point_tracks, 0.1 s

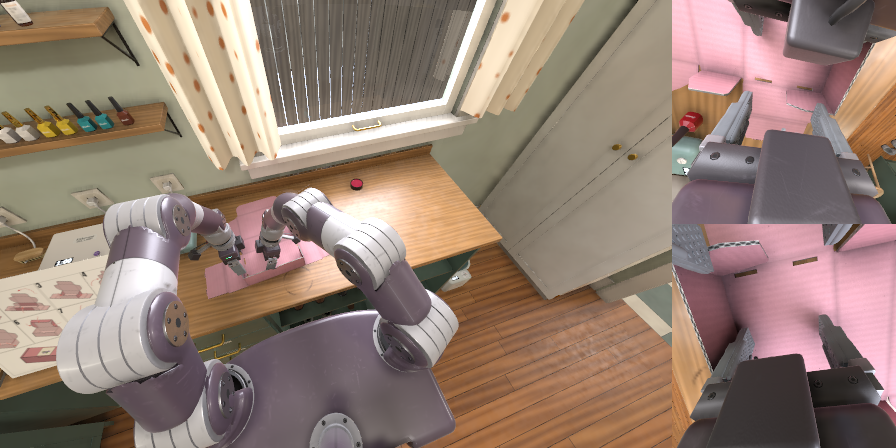R -258 134 882, -31 66 69, -39 -75 54, 86. L -336 127 818, 1 58 81, 40 74 -54, 78. Base. Camera 813, 0 -58 -81
0: (269.5, 239.5, 0.799)
1: (269.0, 271.3, 0.853)
2: (262.4, 247.7, 0.910)
10: (224.2, 241.6, 0.721)
11: (240.2, 271.9, 0.792)
12: (235.1, 248.4, 0.844)
base: (0.000, 0.000, 0.000)

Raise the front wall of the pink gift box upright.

0: (269.9, 240.5, 0.803)
1: (269.8, 272.3, 0.856)
2: (262.9, 248.7, 0.913)
10: (224.5, 242.4, 0.723)
11: (240.3, 272.2, 0.795)
12: (235.2, 248.6, 0.847)
